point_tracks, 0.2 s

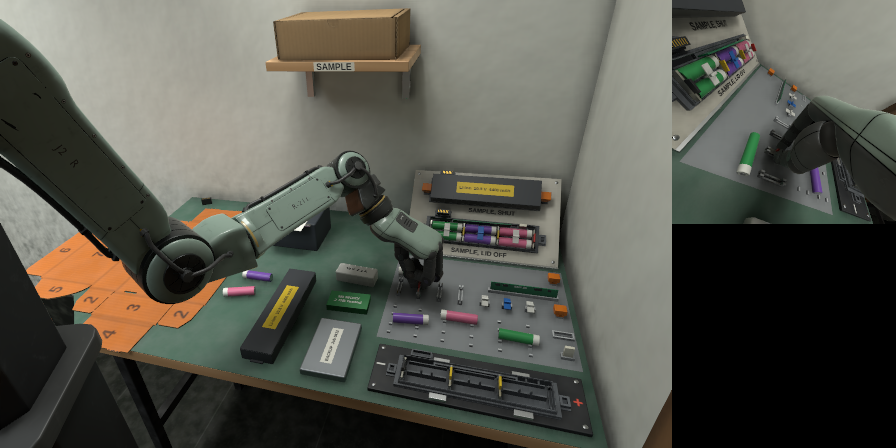R 166 112 863, 12 87 48, 90 11 -42, 0, tips 19 46 149, 22 66 151, 8 52 90, -13 49 79. Base. Camera 578, -6 -86 -51
0: (416.3, 227.5, 0.805)
1: (413.5, 278.7, 0.867)
2: (423.4, 280.4, 0.859)
3: (0.019, 0.046, 0.149)
4: (0.022, 0.066, 0.151)
5: (0.008, 0.052, 0.090)
6: (-0.013, 0.049, 0.079)
base: (0.000, 0.000, 0.000)

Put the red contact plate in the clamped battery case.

0: (416.4, 227.1, 0.805)
1: (413.5, 278.4, 0.867)
2: (423.4, 280.0, 0.858)
3: (0.020, 0.054, 0.147)
4: (0.023, 0.063, 0.149)
5: (0.008, 0.051, 0.086)
6: (-0.013, 0.049, 0.075)
